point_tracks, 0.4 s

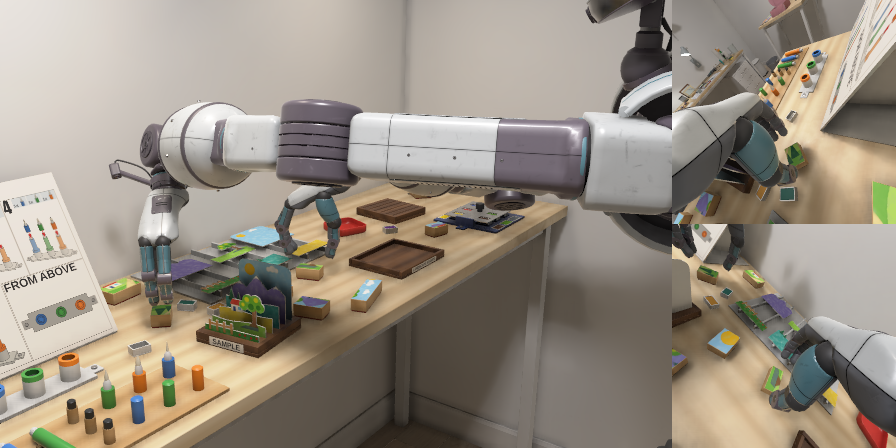R -54 48 1537, 0 95 31, -95 -9 29, 65, tips 21 15 153, 30 101 155, 6 101 155. L -311 109 1329, 0 95 30, -14 -29 95, 59, tips 21 -19 153, 30 -98 155, 6 -98 154. Base. Camera 571, 0 -95 -30
0: (308.2, 189.6, 1.501)
1: (328.6, 248.5, 1.525)
2: (289.2, 244.1, 1.549)
3: (0.021, 0.015, 0.153)
4: (0.030, 0.101, 0.155)
5: (0.006, 0.101, 0.155)
10: (154.1, 219.6, 1.293)
11: (161.0, 276.5, 1.366)
12: (157.4, 293.0, 1.292)
13: (0.021, -0.019, 0.153)
14: (0.030, -0.098, 0.155)
15: (0.006, -0.098, 0.154)
base: (0.000, 0.000, 0.000)

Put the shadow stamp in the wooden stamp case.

0: (307.7, 206.2, 1.507)
1: (328.1, 264.6, 1.531)
2: (288.7, 260.0, 1.556)
3: (0.021, 0.014, 0.153)
4: (0.030, 0.102, 0.154)
10: (154.0, 219.7, 1.293)
11: (160.9, 276.5, 1.367)
12: (157.3, 293.2, 1.292)
13: (0.021, -0.018, 0.153)
